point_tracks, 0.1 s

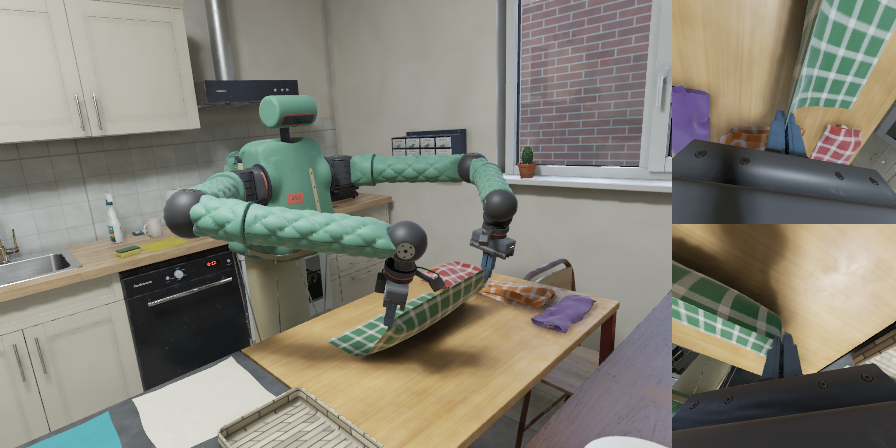R 122 221 982, -12 88 46, -17 43 -88, 2. L 431 142 1221, -4 92 38, -63 -32 71, 2. Base. Camera 707, -8 -97 -23
0: (397.4, 275.5, 0.928)
1: (388.1, 315.4, 0.992)
2: (387.5, 321.6, 0.972)
10: (493.0, 234.1, 1.175)
11: (481.9, 270.8, 1.228)
12: (488.6, 273.9, 1.213)
base: (0.000, 0.000, 0.000)

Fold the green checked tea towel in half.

0: (394.3, 274.2, 0.935)
1: (385.9, 314.9, 0.997)
2: (385.4, 320.2, 0.979)
10: (489.2, 232.6, 1.184)
11: (479.7, 269.7, 1.234)
12: (485.9, 272.3, 1.220)
